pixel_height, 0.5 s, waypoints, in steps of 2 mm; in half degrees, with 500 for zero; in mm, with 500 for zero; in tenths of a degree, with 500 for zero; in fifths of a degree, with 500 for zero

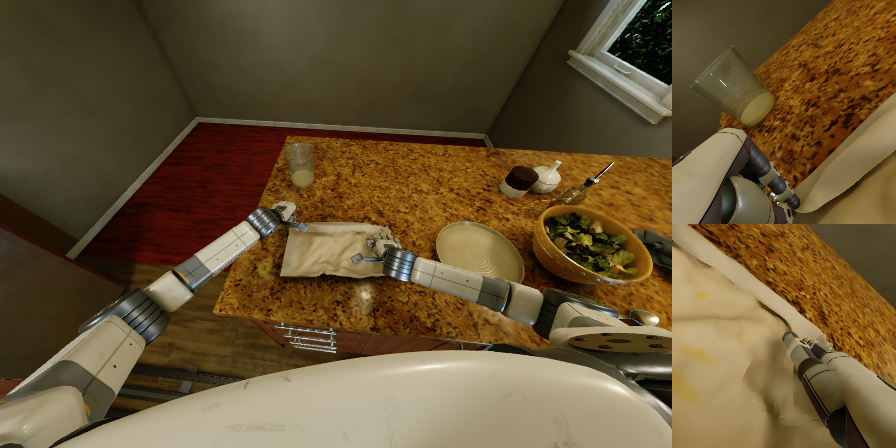R 146 687 355, 0 100 -1, 8 1 100, 29, tips 56 104 74, 26 143 97, 6 154 102, -18 145 97, -40 123 85. L -156 650 494, 3 98 17, -17 18 -97, 0, tips 9 -36 123, 19 -39 121, 6 -45 63, -10 -43 56, -22 -42 51. Base. Head -9 53. Camera 1598, 0 80 60, 100 0 0

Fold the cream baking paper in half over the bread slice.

R378262453496501500485t500500500i500500500m495491509r500500500l500500500 L288222473500500500500t509475490i504518488m500500500r500500500l500500500 B500500500 E499500
